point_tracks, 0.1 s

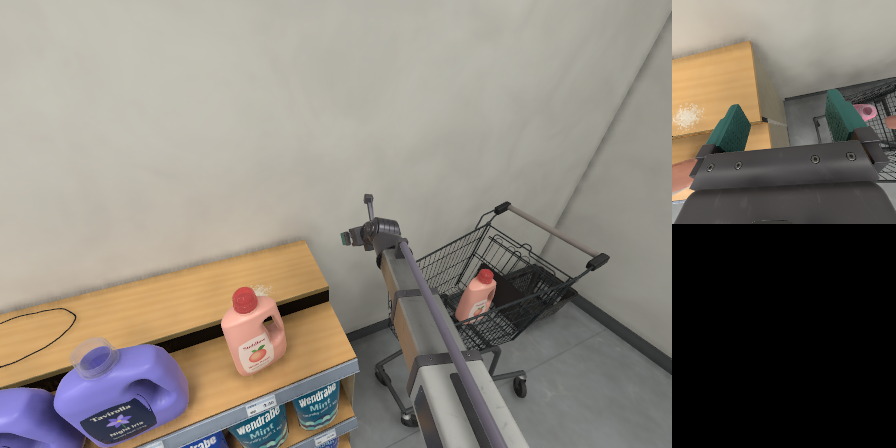R 74 35 897, -25 8 96, 94 -21 26, 94. Base. Camera 1660, 0 -82 -57
0: (373.0, 232.0, 0.781)
1: (341.7, 238.1, 0.882)
2: (374.8, 230.1, 0.912)
base: (0.000, 0.000, 0.000)

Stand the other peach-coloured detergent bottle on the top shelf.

0: (387.0, 225.2, 0.808)
1: (356.7, 230.4, 0.914)
2: (389.5, 224.4, 0.937)
